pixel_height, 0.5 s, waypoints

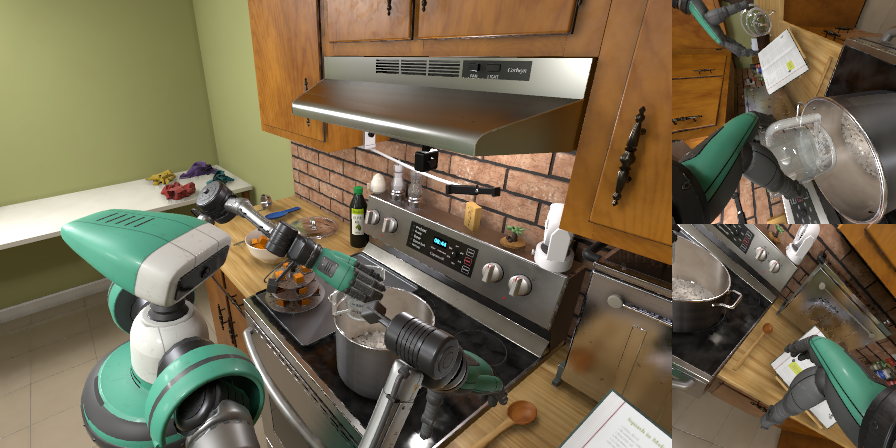R 160 500 408, 0 100 0, 81 0 59, 96, tips 15 -12 123, 21 106 124, 4 106 125, -13 107 122, -28 104 102. L 45 518 752, 62 64 45, -59 0 81, 86, tips 15 6 125, 21 -94 125, 5 -96 125, -12 -97 122, -28 -88 109. Base. Camera 784, -1 42 91, 100 3 0

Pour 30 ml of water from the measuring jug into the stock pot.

R452408284 L360290269481500528485t498457500i498530498m500520498r501508501l500500500
